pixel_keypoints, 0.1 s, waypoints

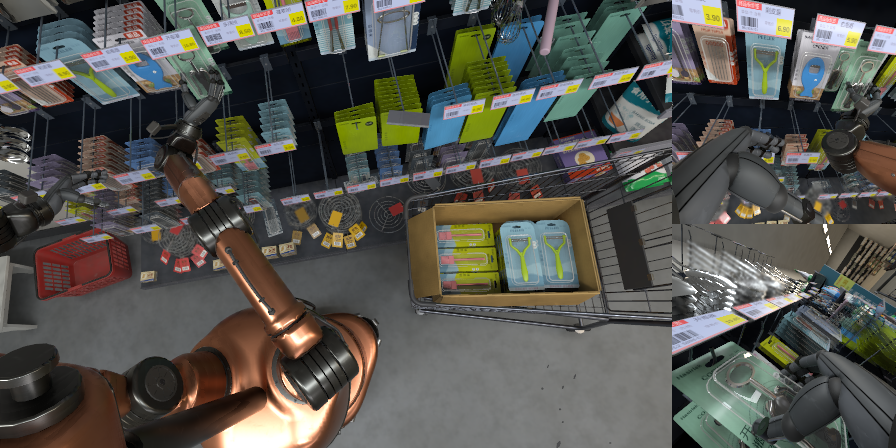R -325 -352 913, -18 -98 -4, 98 -17 -11, 56, tips 13 5 104, 17 74 105, 4 73 105, -11 73 102. L -521 -79 872, 85 -3 53, 37 76 -54, 81, tips 13 10 103, 18 -89 104, 3 -89 105, -11 -90 102. Camera 2054, -13 -28 -95

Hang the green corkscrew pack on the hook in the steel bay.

R377340522351271510375260514t500518499i501492500m500494500r500497500 L202445500
